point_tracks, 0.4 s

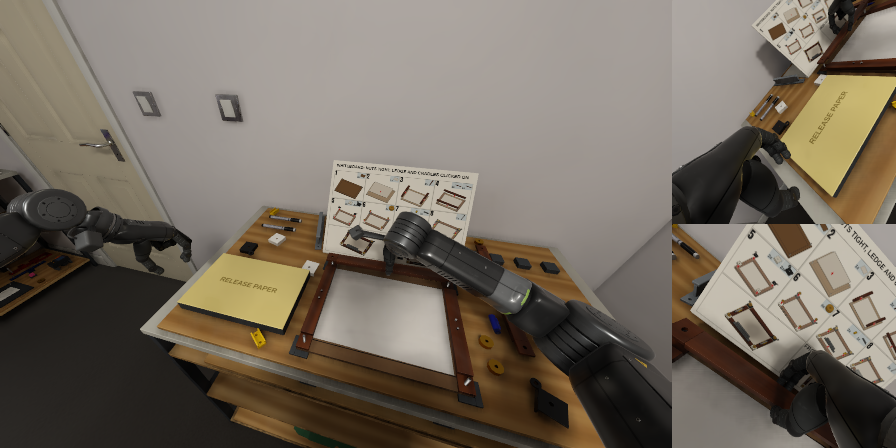R 149 117 631, 1 81 59, 23 -57 79, 25, tips 15 26 124, 23 67 125, 6 67 125, -10 43 56, -22 42 51. L -398 93 543, 0 81 59, -61 46 -64, 40, tips 15 -19 124, 24 -74 126, 7 -74 126, -10 -40 66, -21 -39 60. Base. Head 0 30. Camera 530, 0 -81 -59
0: (394.0, 230.9, 0.561)
1: (387.4, 270.4, 0.614)
2: (388.2, 258.9, 0.649)
3: (0.015, 0.026, 0.124)
4: (0.023, 0.067, 0.125)
5: (0.006, 0.067, 0.125)
6: (-0.010, 0.043, 0.056)
7: (-0.022, 0.042, 0.051)
10: (146.5, 221.2, 0.473)
11: (157.2, 268.9, 0.524)
12: (183.9, 254.6, 0.562)
13: (0.015, -0.019, 0.124)
14: (0.024, -0.074, 0.126)
15: (0.007, -0.074, 0.126)
16: (-0.010, -0.040, 0.066)
17: (-0.021, -0.039, 0.060)
base: (0.000, 0.000, 0.000)
head: (-0.002, 0.523)

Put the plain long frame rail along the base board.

0: (394.9, 232.1, 0.559)
1: (387.8, 269.0, 0.620)
2: (388.4, 261.0, 0.644)
3: (0.016, 0.042, 0.120)
4: (0.022, 0.060, 0.123)
5: (0.006, 0.059, 0.122)
7: (-0.021, 0.042, 0.051)
10: (146.6, 221.2, 0.473)
11: (157.2, 268.8, 0.524)
12: (183.8, 254.7, 0.562)
14: (0.024, -0.074, 0.125)
15: (0.007, -0.075, 0.126)
head: (-0.003, 0.522)
